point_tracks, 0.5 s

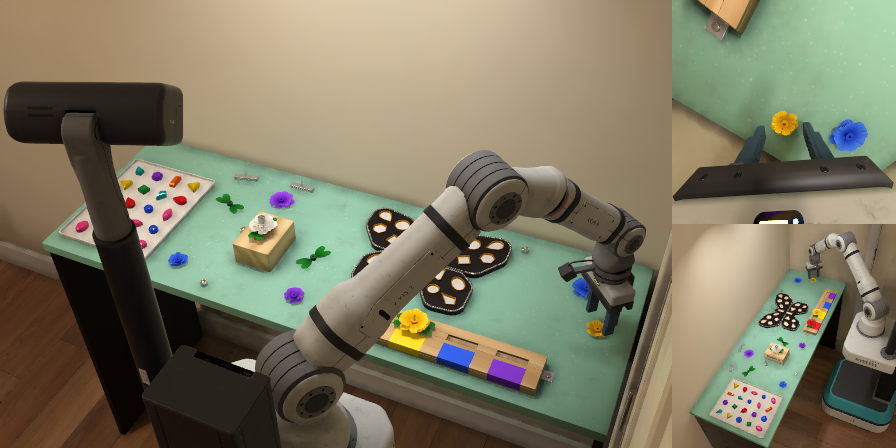R 515 183 1607, 6 75 66, -25 -63 74, 53. Base. Camera 1267, -5 -75 -66
0: (609.0, 272.9, 1.528)
1: (608.4, 330.2, 1.580)
2: (590.0, 303.5, 1.634)
base: (0.000, 0.000, 0.000)

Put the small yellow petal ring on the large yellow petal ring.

0: (606.6, 280.6, 1.544)
1: (606.1, 337.1, 1.596)
2: (587.9, 310.5, 1.650)
